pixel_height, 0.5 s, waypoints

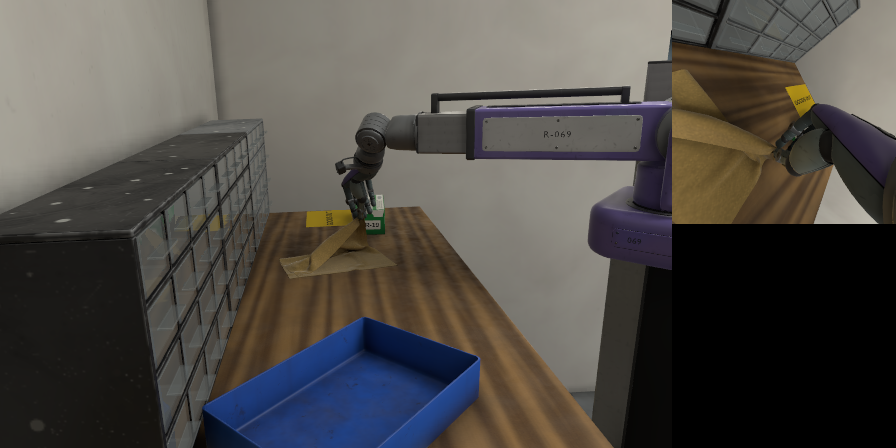R 47 324 1207, 17 98 6, -45 3 89, 0, tips 17 46 121, 21 61 122, 4 50 124, -12 49 119, -28 52 106. Camera 423, -1 28 96, 100 3 0

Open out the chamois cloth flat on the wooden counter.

R380227078506553484500t499505498i500499500m501496498r500501500l500500500
